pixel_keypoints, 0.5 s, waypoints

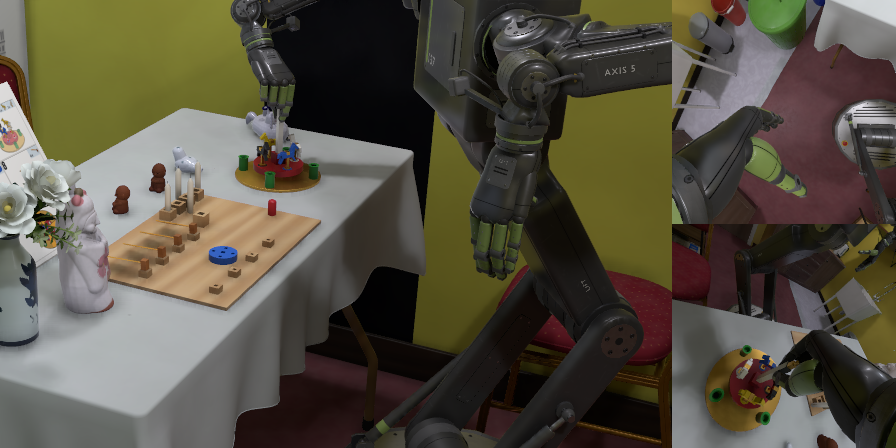R -121 -230 2354, -5 93 37, 57 33 -75, 0, tips 18 39 124, 16 58 125, 6 45 62, -11 43 56, -22 42 51. L 229 12 1493, 33 60 73, 58 -74 35, 96, tips 15 12 123, 21 -106 124, 4 -106 125, -13 -107 122, -28 -104 102. Base. Camera 1635, 6 -91 -41

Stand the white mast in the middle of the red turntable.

R444257501t500528486i506471485m500499501r500500500l500500500 L650428500 B500500500
